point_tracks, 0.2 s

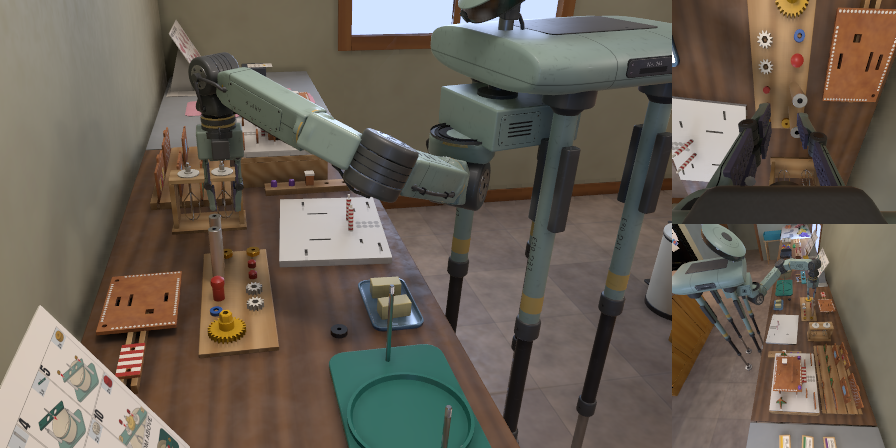R -219 -48 1182, -1 90 44, -98 8 -18, 34. Base. Camera 678, 1 -89 -45
0: (219.0, 140.2, 1.128)
1: (237.7, 197.6, 1.186)
2: (210.0, 199.6, 1.177)
base: (0.000, 0.000, 0.000)

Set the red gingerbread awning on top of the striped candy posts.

0: (204.7, 148.9, 1.091)
1: (231.1, 207.2, 1.151)
2: (189.5, 210.3, 1.137)
